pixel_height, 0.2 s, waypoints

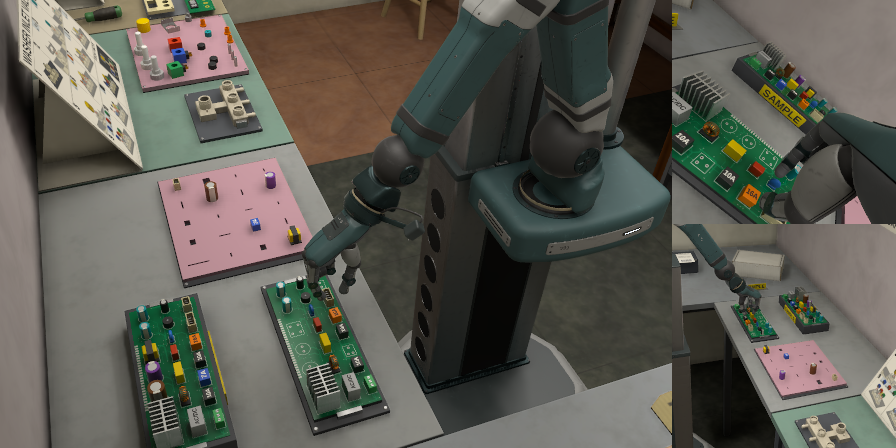R -10 832 765, 2 100 -6, -94 0 -33, 12, tips 15 27 124, 15 64 126, 7 45 64. Base. Camera 909, 0 67 74, 100 0 0

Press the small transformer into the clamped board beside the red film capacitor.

R325280087501502500506t500496501i500506500m500499504 B500500500
